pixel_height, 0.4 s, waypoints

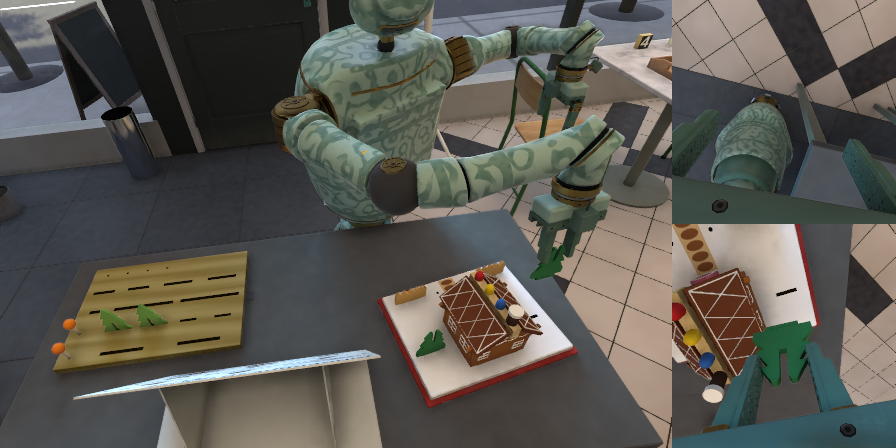R 364 545 472, 4 99 -14, 97 0 24, 39. L 565 563 970, 0 100 0, 14 0 -99, 110. Base. Camera 763, -5 69 73, 100 7 0

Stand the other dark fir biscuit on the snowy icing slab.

R546283126499493500498 L552119200 B500500500
